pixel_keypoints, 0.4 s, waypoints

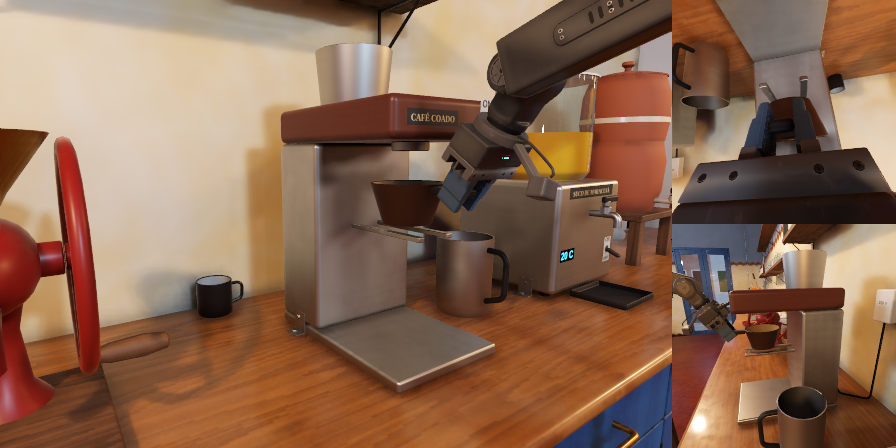R 174 -38 609, -32 74 60, -82 10 -56, 22. Camera 333, -1 -99 -16

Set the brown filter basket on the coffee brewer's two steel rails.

R658362524617468511609469532
